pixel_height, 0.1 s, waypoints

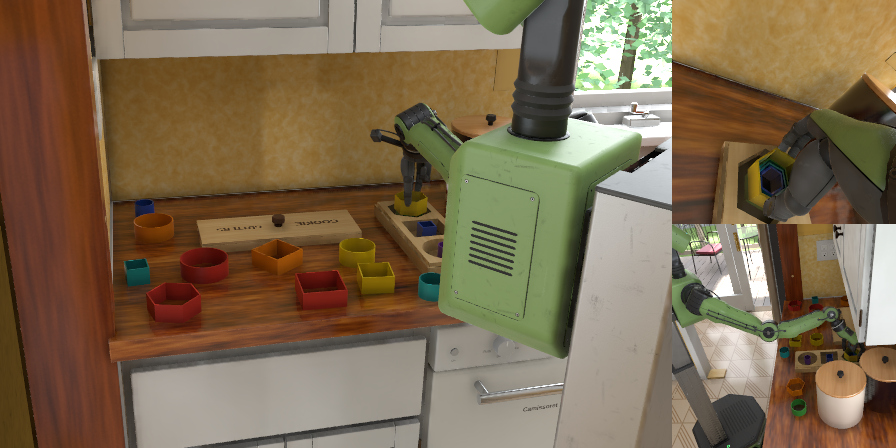R 185 639 1681, -1 100 2, 27 -1 96, 60, tips 14 7 124, 24 81 125, 6 82 125, -10 43 56. Base. Camera 710, 1 39 92, 100 -2 0

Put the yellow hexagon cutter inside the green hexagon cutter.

R410199056499501499485t500512500i500494499m500495499r500500500 B501500500
